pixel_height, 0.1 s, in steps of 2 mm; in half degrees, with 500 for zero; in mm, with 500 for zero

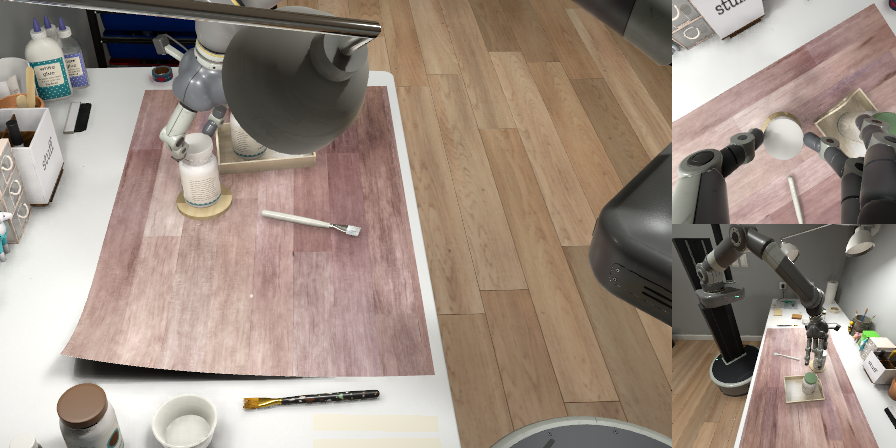R -227 733 1051, -29 94 18, 53 0 85, 51, tips 0 -39 176, 30 100 174, 0 36 177, -30 111 168. Camera 1607, 0 66 75, 100 0 0

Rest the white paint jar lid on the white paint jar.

R195139435500500500485t500505499i500500500m500494499r500501499
